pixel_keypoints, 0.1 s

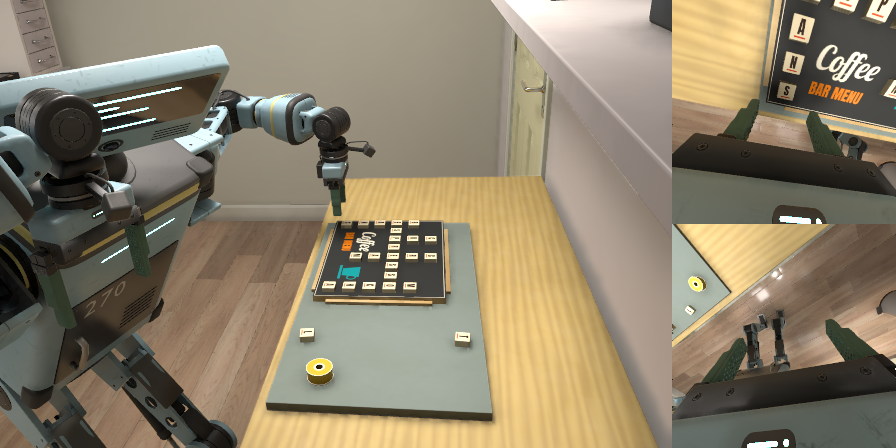R -278 80 727, 7 90 44, -47 42 -78, 110. L 9 -50 1505, 9 89 45, -14 46 -88, 67. Base. Camera 1505, -7 -90 -44

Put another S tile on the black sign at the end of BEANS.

R246463500 L491383492492463487498439496 B500500500
